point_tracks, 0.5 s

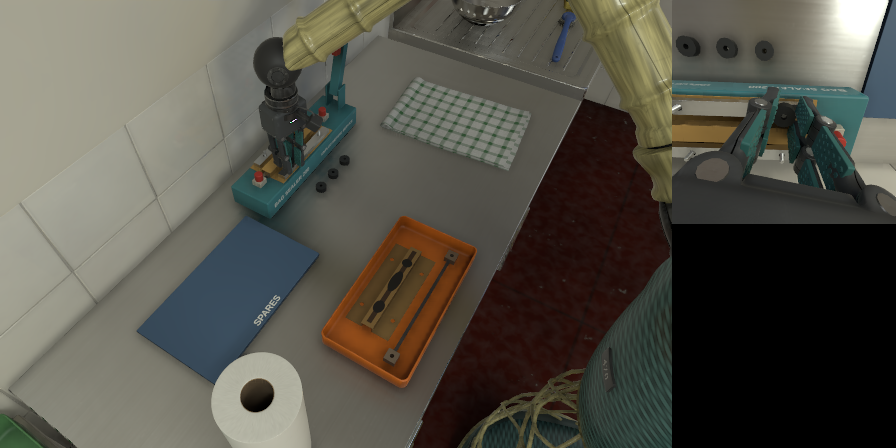R -101 -140 1057, 1 63 78, -72 55 -43, 21. Base. Camera 832, -1 -62 -78
0: (282.5, 112.3, 0.964)
1: (294.8, 152.7, 1.066)
2: (280.3, 162.1, 1.048)
base: (0.000, 0.000, 0.000)

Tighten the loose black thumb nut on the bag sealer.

0: (281.9, 112.8, 0.963)
1: (294.5, 159.6, 1.052)
2: (280.2, 155.0, 1.061)
